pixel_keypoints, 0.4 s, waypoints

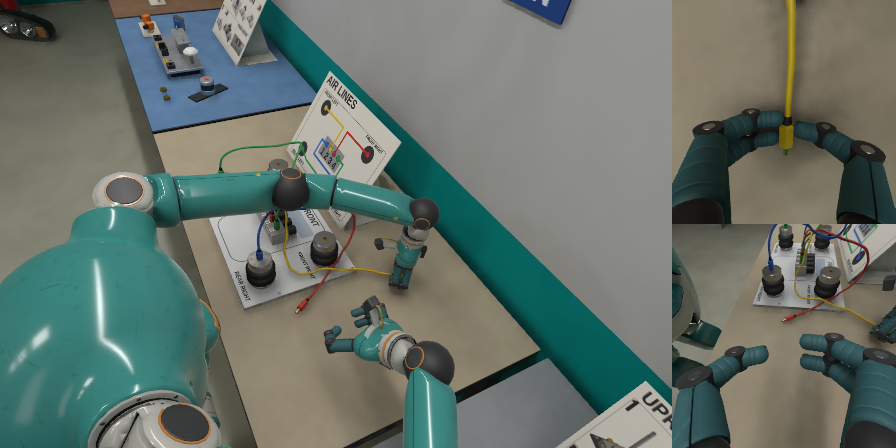R 17 189 839, -50 -8 86, 82 -37 45, 30, tips 0 -24 130, 12 23 130, -12 23 130. L 154 140 1137, -16 69 70, 13 -69 71, 11, tips 0 18 130, 12 -8 131, -12 -12 130. Base. Camera 1668, 6 -71 -70

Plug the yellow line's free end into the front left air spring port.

R545675500498654502517638499t500500500i500501500m500501500 L572529493559571490559580497t500489494i500507495m500508496 B500500500
